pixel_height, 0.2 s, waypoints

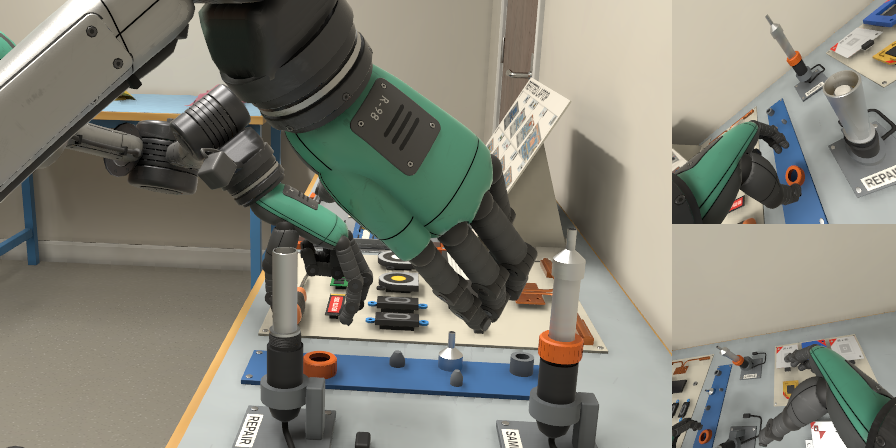R 51 130 476, 2 66 75, 89 33 -32, 96, tips 15 -12 123, 21 106 124, 4 106 125, -13 107 122, -28 104 102. L -18 313 809, 1 100 2, -100 1 -1, 54, tips 15 -12 125, 24 -81 125, 7 -81 126, -10 -40 66, -22 -40 59. Camera 402, 0 26 97, 100 -2 0

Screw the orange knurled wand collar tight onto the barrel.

R415227271 L317331053498494501499t500500500i500500500m500500500r500500500l500500500
